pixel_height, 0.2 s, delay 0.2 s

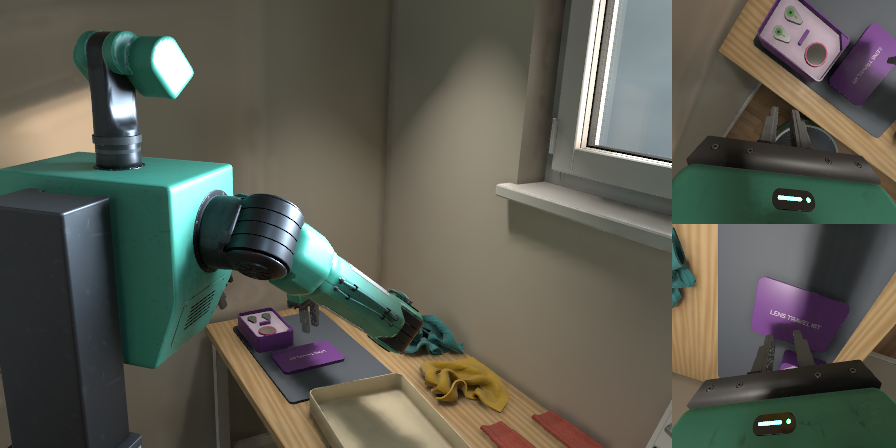R -54 711 1460, 9 99 8, -58 12 -81, 28. L -293 650 1456, 15 95 27, 80 4 -60, 18. Base. Camera 812, 1 28 96, 100 -2 0

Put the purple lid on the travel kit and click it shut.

R328339087497548514494 L255307135479448496500 B500500500
